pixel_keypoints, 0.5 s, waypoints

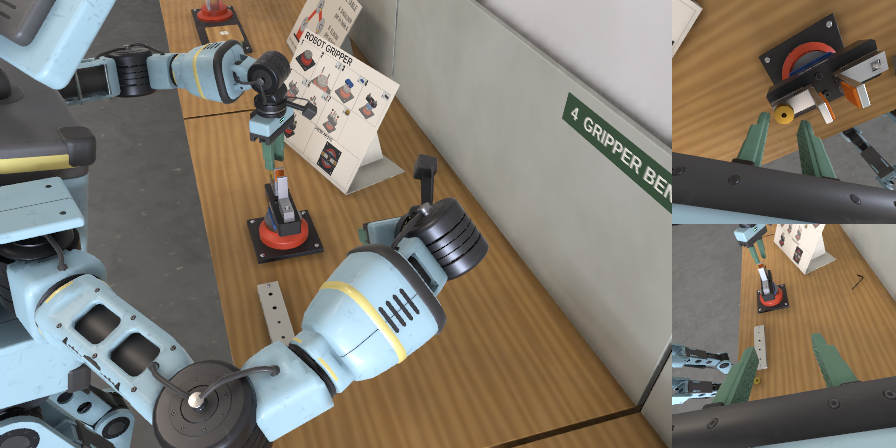R 74 10 895, -23 -3 97, 96 -18 22, 60. L -136 -142 1390, -1 78 62, -42 56 -71, 32. Base. Camera 938, 1 -78 -63

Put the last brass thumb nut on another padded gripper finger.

R580515500 L433297475433383475441365478 B501500500
